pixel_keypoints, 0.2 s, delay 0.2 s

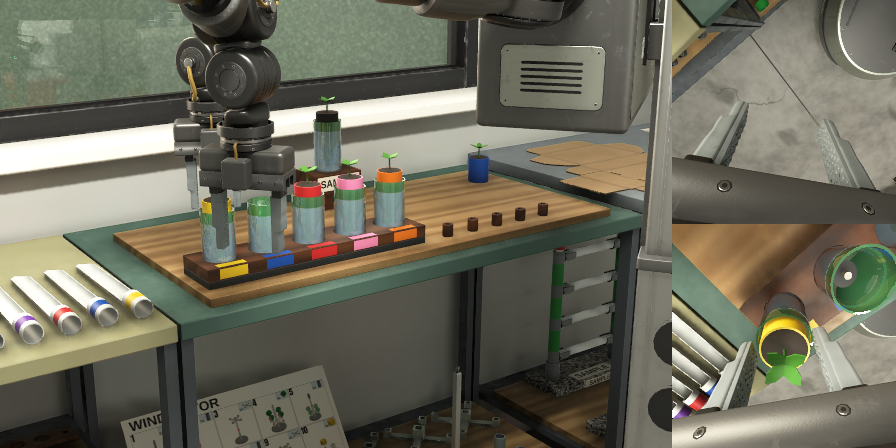R -180 -37 1459, 1 96 29, 99 -4 10, 52. L -109 21 1232, 1 96 29, 96 7 -28, 64. Base. Camera 518, -1 -96 -29

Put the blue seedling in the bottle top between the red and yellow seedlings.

R376323496355443496404440496 L410385500 B500500500
